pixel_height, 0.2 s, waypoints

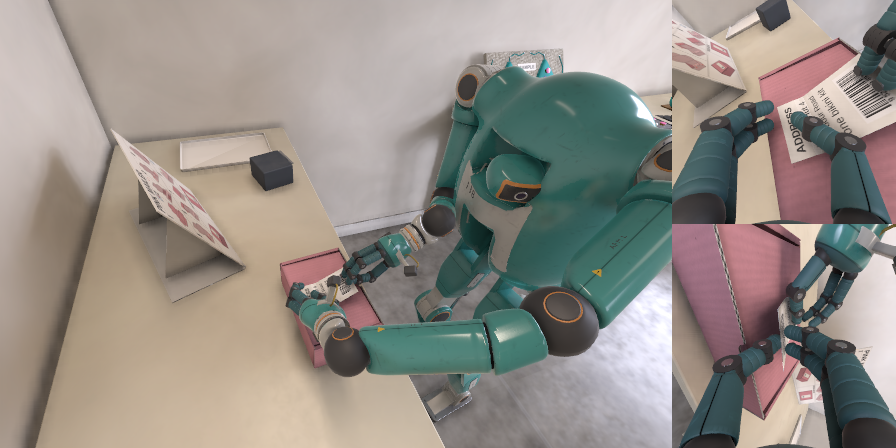R 59 594 498, -82 46 -35, -43 -89 -17, 1, tips 0 -10 146, 12 8 146, -12 8 147. L -34 606 460, -31 48 82, 91 39 12, 18, tips 0 16 144, 12 -19 147, -12 -19 147. Base. Camera 699, 3 66 75, 100 -4 0

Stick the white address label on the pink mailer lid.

R350277106500500500513t500493499i500507500m500507499 L307298078497499500518t500517505i500500500m500500500 B500500500
